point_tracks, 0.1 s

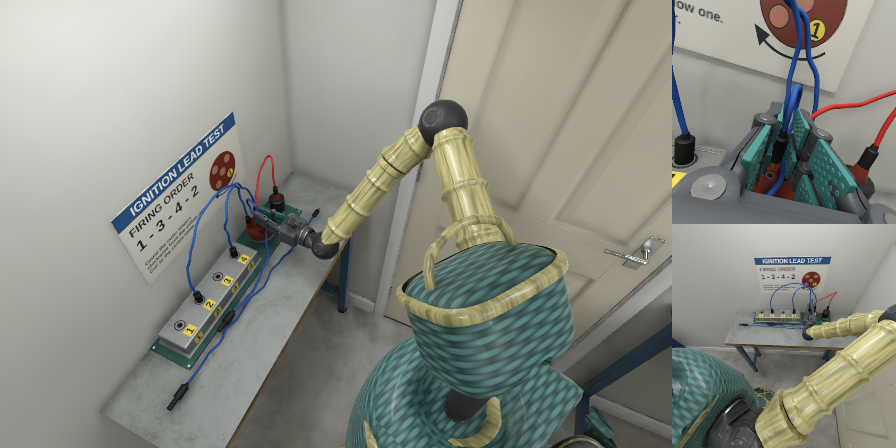R -234 -25 1285, -87 -38 30, 49 -65 58, 14. Base. Camera 1129, 3 -65 -76
0: (293.1, 229.9, 1.248)
1: (258.0, 218.7, 1.275)
2: (264.3, 211.8, 1.295)
base: (0.000, 0.000, 0.000)

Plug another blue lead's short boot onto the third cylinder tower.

0: (292.7, 230.2, 1.251)
1: (259.0, 217.5, 1.281)
2: (262.8, 213.5, 1.293)
